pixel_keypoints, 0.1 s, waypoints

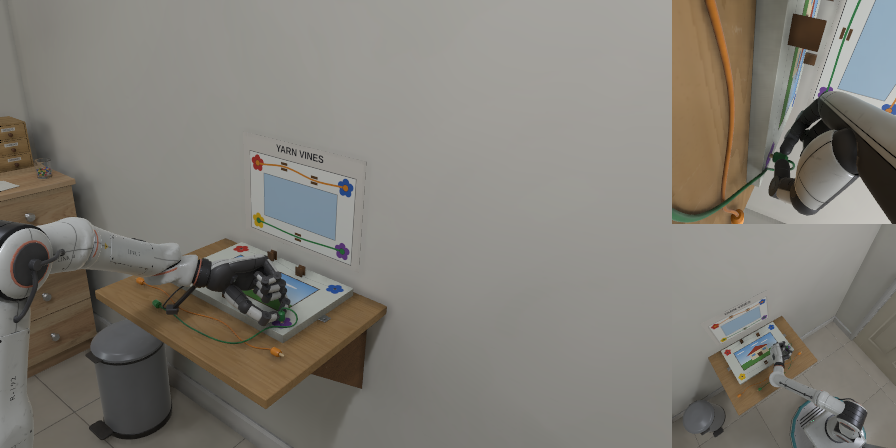R -119 207 1148, 78 59 -18, 45 -34 83, 1, tips 25 50 155, 27 81 157, 10 64 89, -15 61 80, -32 59 73. Base. Camera 690, 4 -92 -39

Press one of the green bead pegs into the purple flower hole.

R408588501446638503449634498t503517491i502483490m500500500r501500500l501500500 B500499500
